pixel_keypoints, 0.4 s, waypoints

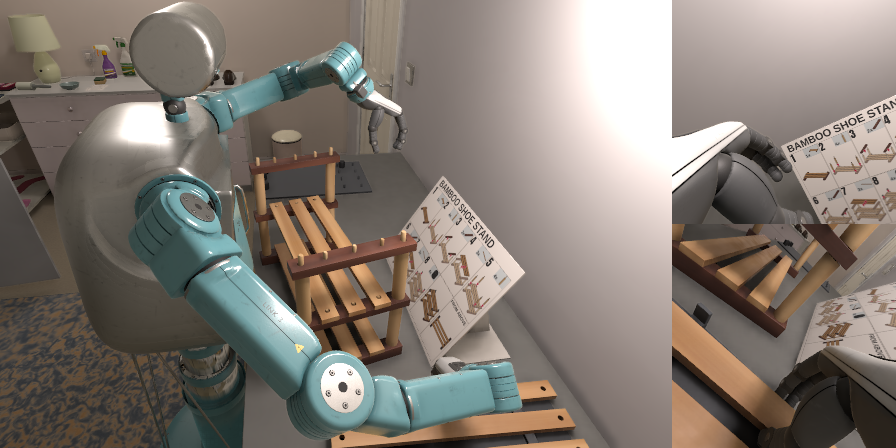R 221 359 800, -1 83 55, -10 -55 83, 31, tips 15 23 125, 22 69 125, 5 70 126. L 126 -192 958, 7 91 42, -90 23 -36, 46, tips 15 -16 125, 21 -77 126, 4 -77 125. Base. Camera 767, 0 -83 -55

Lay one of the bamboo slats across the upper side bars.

R632615376623698393616674382t504528491i499481494m500489497 L550299494540379495560374493t500499500i500500500m500500500
